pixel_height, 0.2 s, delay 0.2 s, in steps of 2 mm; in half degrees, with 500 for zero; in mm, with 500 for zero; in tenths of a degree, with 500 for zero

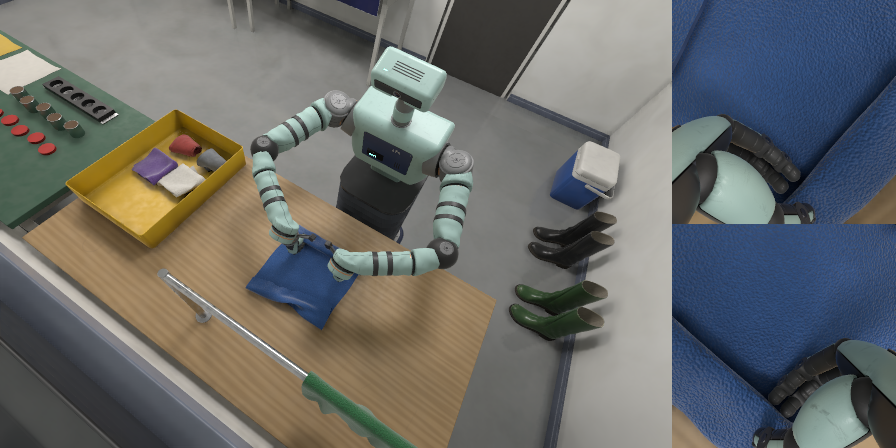R -20 995 532, 43 59 68, -32 81 -50, 20, tips 12 23 104, 18 56 105, 3 56 105. L 136 995 441, 43 60 68, 32 -80 50, 19, tips 12 -24 104, 18 -55 105, 3 -55 105. Base. Camera 1832, 8 85 52, 100 -10 0

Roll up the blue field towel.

R300241421490500507510t500494500i500505500m500505500 L344267422491500506510t500506500i500494500m500494500 B500500500
